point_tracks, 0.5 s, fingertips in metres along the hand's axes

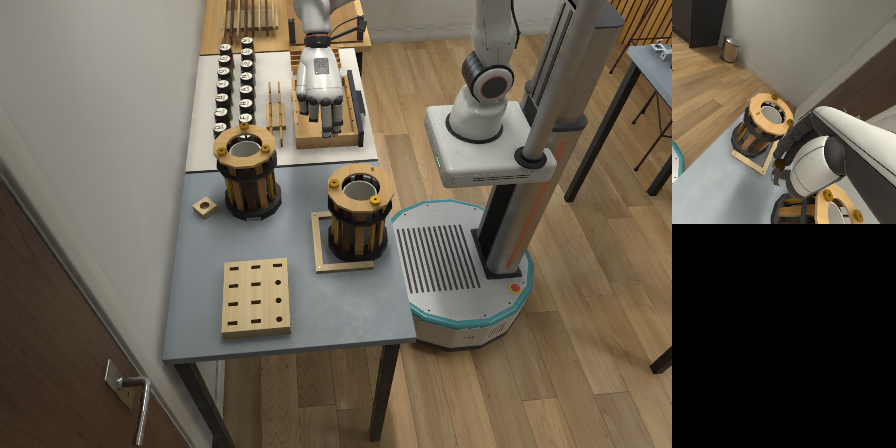R -17 -250 1323, -1 65 76, 11 76 -64, 14, tips 21 47 176, 34 83 178, 9 82 178, -14 61 80, -31 59 72. Base. Camera 1950, 0 -64 -77
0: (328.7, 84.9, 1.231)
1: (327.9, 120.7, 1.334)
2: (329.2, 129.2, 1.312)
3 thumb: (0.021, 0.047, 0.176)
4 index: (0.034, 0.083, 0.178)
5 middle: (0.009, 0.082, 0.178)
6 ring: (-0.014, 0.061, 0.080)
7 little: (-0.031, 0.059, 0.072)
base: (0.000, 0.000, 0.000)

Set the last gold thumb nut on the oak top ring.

0: (366.2, 102.6, 1.165)
1: (362.3, 141.0, 1.262)
2: (366.3, 145.9, 1.250)
3 thumb: (0.022, 0.058, 0.173)
4 index: (0.032, 0.077, 0.177)
5 middle: (0.008, 0.078, 0.176)
6 ring: (-0.014, 0.062, 0.079)
7 little: (-0.030, 0.059, 0.072)
